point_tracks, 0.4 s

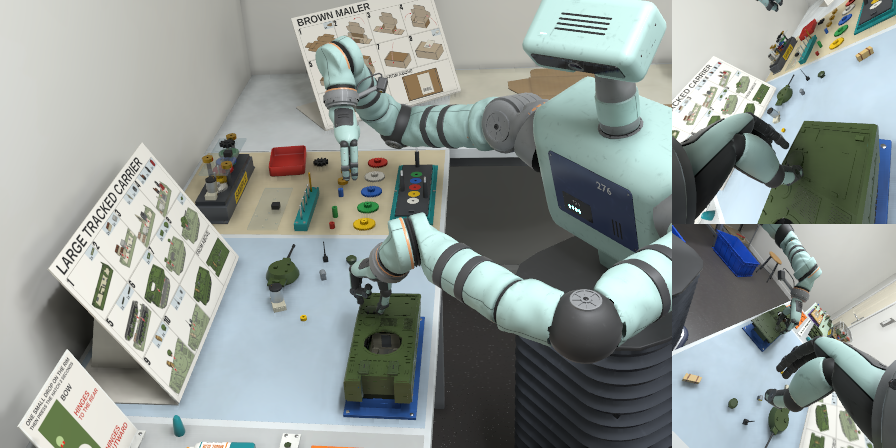R 30 -101 1546, 9 85 52, -5 52 -85, 26, tips 12 20 104, 18 59 105, 4 59 106. L 58 132 1386, 6 82 56, 74 34 -58, 16, tips 13 -20 104, 13 -62 106, 5 -37 58. Base. Camera 919, -9 -85 -52
0: (345.9, 108.6, 1.484)
1: (351.4, 162.7, 1.566)
2: (350.6, 174.3, 1.527)
3: (0.012, 0.020, 0.104)
4: (0.018, 0.059, 0.105)
5: (0.004, 0.059, 0.106)
10: (367.2, 244.1, 1.318)
11: (378.2, 307.2, 1.375)
12: (361.3, 298.5, 1.396)
13: (0.013, -0.020, 0.104)
14: (0.013, -0.062, 0.106)
15: (0.005, -0.037, 0.058)
base: (0.000, 0.000, 0.000)

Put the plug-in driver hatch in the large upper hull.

0: (345.6, 108.9, 1.484)
1: (351.2, 163.0, 1.566)
2: (350.4, 174.6, 1.526)
5: (0.004, 0.059, 0.105)
10: (367.2, 239.8, 1.312)
11: (381.5, 304.9, 1.365)
12: (358.2, 292.9, 1.394)
13: (0.014, -0.006, 0.105)
base: (0.000, 0.000, 0.001)
